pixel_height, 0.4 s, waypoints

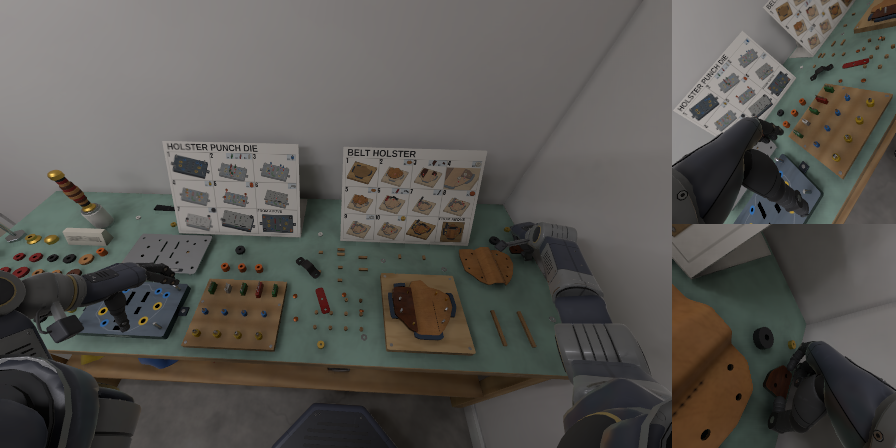R 603 663 487, 42 91 -2, 6 0 100, 26, tips 17 19 106, 16 76 107, 6 44 66, -10 42 59, -21 41 53. L -401 514 235, 0 100 0, -46 0 -89, 96, tips 15 12 123, 21 -106 124, 4 -106 125, -13 -107 122, -28 -104 102. Base. Head 3 48. Camera 666, 0 74 67, 100 0 0

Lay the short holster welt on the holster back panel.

R524242030500500500485t500506499i501493498m500501498r500501496l500501498 L149301153 B500500500 E501500
